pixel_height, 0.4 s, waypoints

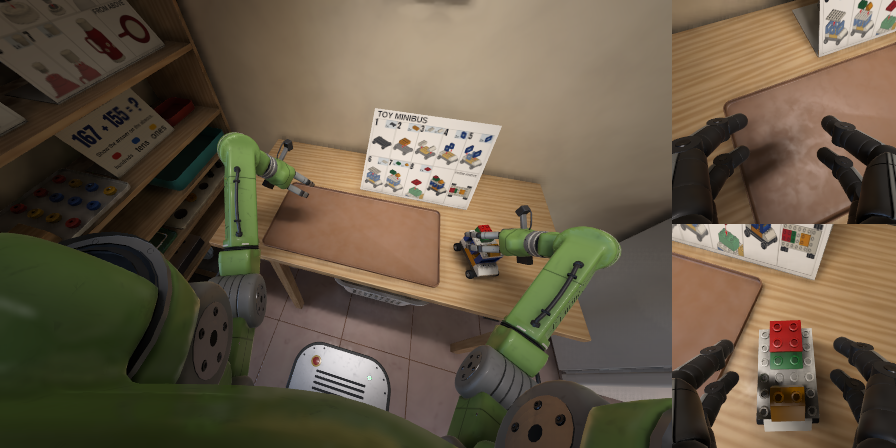R 454 583 344, -6 82 57, 100 0 10, 98, tips 19 -57 147, 18 57 147, -18 57 147, -18 -57 147. L -122 524 517, 35 82 45, 79 0 -62, 72, tips 18 44 147, 18 -44 147, -18 -44 146, -18 44 147. Base. Head 15 56. Camera 697, 0 83 56, 100 0 0

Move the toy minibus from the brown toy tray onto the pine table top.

R481217178500500500528t500483500i500517499m500517499r500483499 L297182173500500500501t500500500i500500500m500500500r500500500 B500500500
